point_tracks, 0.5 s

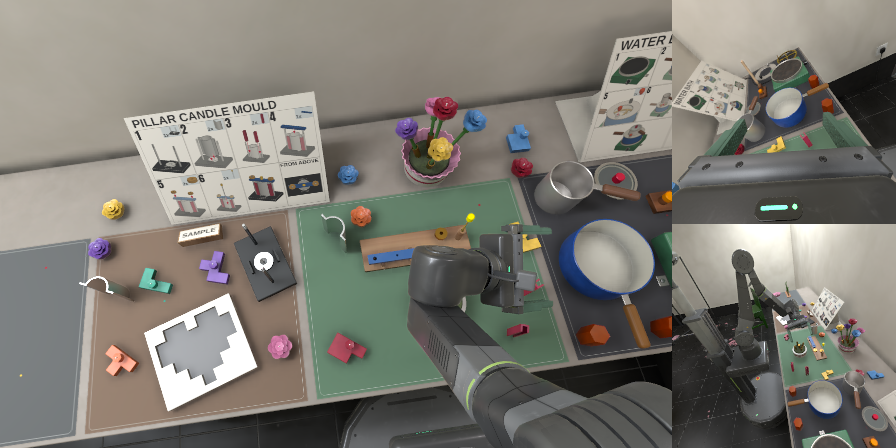R 347 73 706, 90 1 44, 0 100 -3, 110. Base. Camera 1775, -4 -36 -93
0: (489.0, 268.9, 0.653)
1: (540.8, 227.5, 0.708)
2: (542.4, 305.2, 0.704)
base: (0.000, 0.000, 0.000)

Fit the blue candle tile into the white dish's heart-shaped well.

0: (489.2, 268.6, 0.653)
1: (556.9, 242.8, 0.682)
2: (527.5, 288.3, 0.731)
